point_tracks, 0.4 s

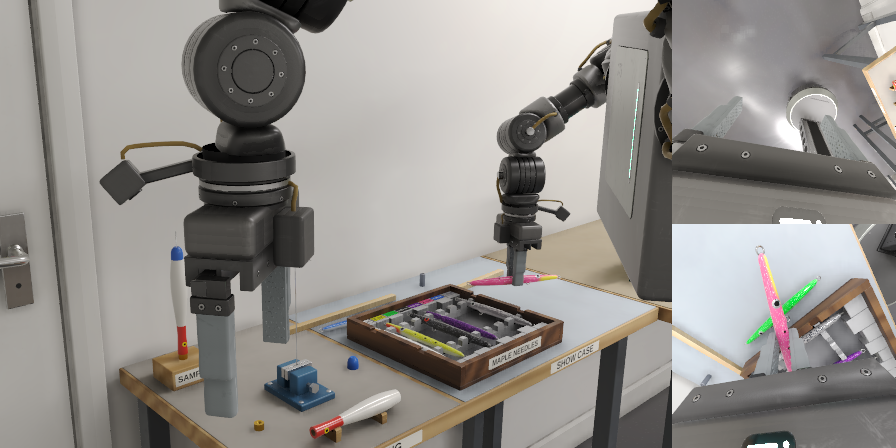R 357 107 1471, 0 97 25, 21 25 -95, 15. L -62 99 540, 0 97 26, 22 -25 94, 110. Camera 571, 0 -97 -26
0: (517.9, 218.4, 1.441)
1: (510.1, 273.9, 1.488)
2: (517.9, 279.5, 1.455)
10: (244.9, 197.7, 0.509)
11: (276.8, 324.0, 0.601)
12: (217.5, 400.0, 0.478)

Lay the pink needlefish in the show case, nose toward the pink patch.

0: (503.4, 221.2, 1.418)
1: (495.1, 279.6, 1.453)
2: (505.1, 281.2, 1.444)
10: (244.8, 198.0, 0.509)
11: (276.6, 324.3, 0.601)
12: (217.6, 400.6, 0.478)
